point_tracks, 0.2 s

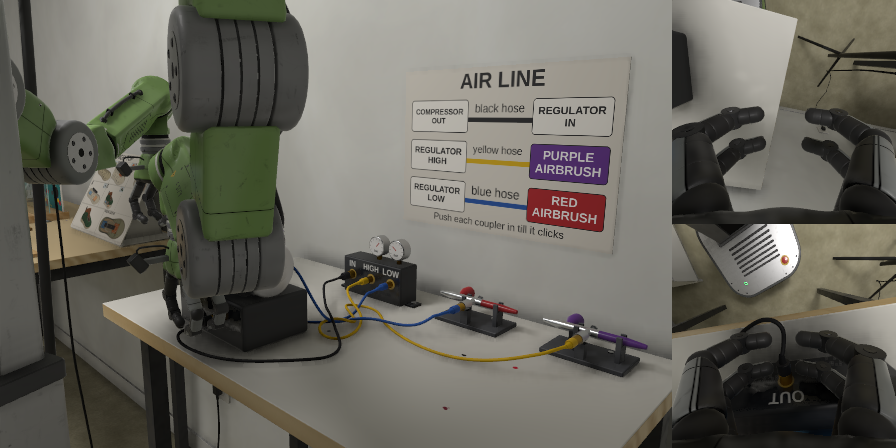R -218 164 869, 3 98 21, -59 -16 79, 22, tips 18 -19 130, 18 19 131, -18 20 130, -18 -20 130. L -362 2 1149, 0 98 19, -82 -11 56, 40, tips 19 28 130, 18 -28 131, -18 -28 131, -18 28 131. Base. Camera 362, 0 -98 -20
0: (189.0, 254.2, 0.843)
1: (200.9, 332.5, 0.852)
2: (190.2, 324.2, 0.886)
3: (0.018, -0.019, 0.130)
4: (0.018, 0.019, 0.131)
5: (-0.018, 0.020, 0.130)
6: (-0.018, -0.020, 0.130)
10: (156.0, 165.9, 1.126)
11: (150.7, 222.4, 1.166)
12: (169.3, 225.6, 1.133)
13: (0.019, 0.028, 0.130)
14: (0.018, -0.028, 0.131)
15: (-0.018, -0.028, 0.131)
16: (-0.018, 0.028, 0.131)
base: (0.000, 0.000, 0.000)

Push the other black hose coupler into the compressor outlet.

0: (187.3, 243.2, 0.838)
1: (200.3, 322.9, 0.844)
2: (187.6, 313.4, 0.884)
3: (0.018, -0.022, 0.130)
4: (0.018, 0.022, 0.131)
5: (-0.018, 0.023, 0.130)
6: (-0.018, -0.023, 0.130)
13: (0.019, 0.028, 0.131)
14: (0.018, -0.027, 0.131)
